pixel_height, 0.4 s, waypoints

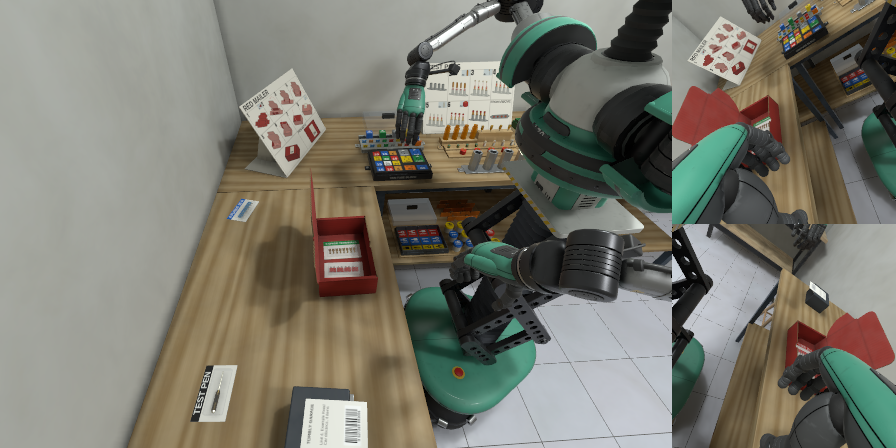R 229 465 873, -1 100 0, -21 -1 -98, 52, tips 15 14 125, 21 80 126, 4 80 125, -13 81 121, -27 83 109. L 259 467 319, 1 100 0, 32 -1 -95, 52, tips 15 -14 124, 21 -80 125, 4 -81 125, -12 -81 122, -27 -83 109. Base. Camera 713, -1 69 72, 100 1 0

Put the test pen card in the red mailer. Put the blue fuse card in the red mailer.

R412134248500500500499t500500500i500500500m500500500r500500500 L484288246500500500501t500500500i500501500m500500500r500500500l500500500 B515500500
